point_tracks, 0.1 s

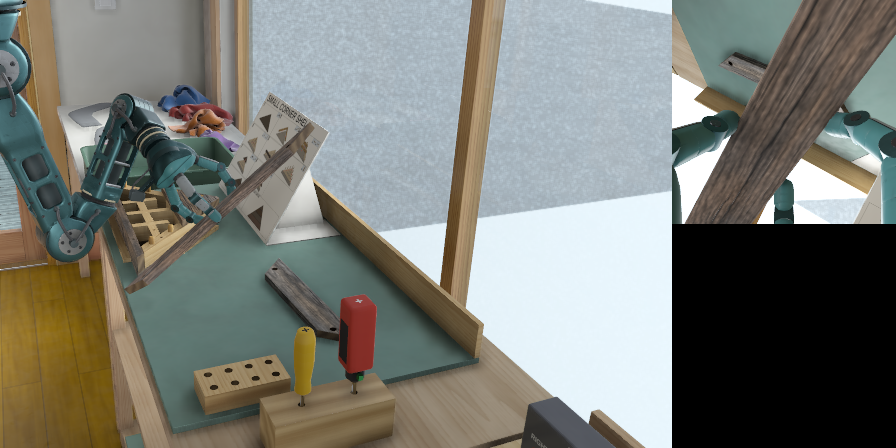R -232 -30 1371, 65 71 29, -14 -26 96, 76, tips 0 -49 152, 39 23 152, -38 22 152. Base. Camera 725, 4 -92 -39
0: (169.2, 161.5, 1.337)
1: (213.3, 213.7, 1.326)
2: (214.4, 201.6, 1.417)
3: (0.000, -0.049, 0.152)
4: (0.039, 0.023, 0.152)
5: (-0.038, 0.022, 0.152)
base: (0.000, 0.000, 0.000)

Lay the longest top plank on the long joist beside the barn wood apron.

0: (165.5, 172.3, 1.354)
1: (204.5, 227.2, 1.359)
2: (197.1, 219.5, 1.433)
3: (0.000, -0.033, 0.149)
4: (0.031, 0.010, 0.150)
5: (-0.032, 0.010, 0.150)
